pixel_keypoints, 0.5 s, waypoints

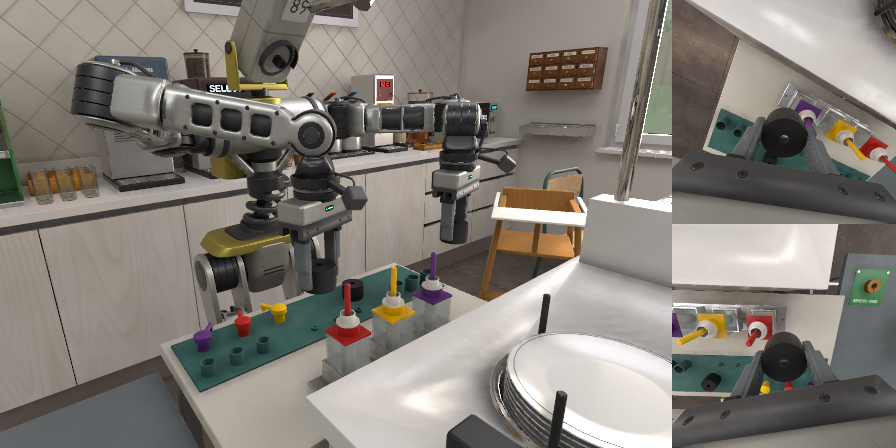R -26 75 622, 2 95 30, -62 25 -75, 51. L 229 11 806, 2 95 30, -62 25 -75, 52. Base. Camera 1279, -2 -95 -30

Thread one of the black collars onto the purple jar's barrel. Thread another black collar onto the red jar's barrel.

R504455546518556539492576549 L604425468593526471608512468 B500500500
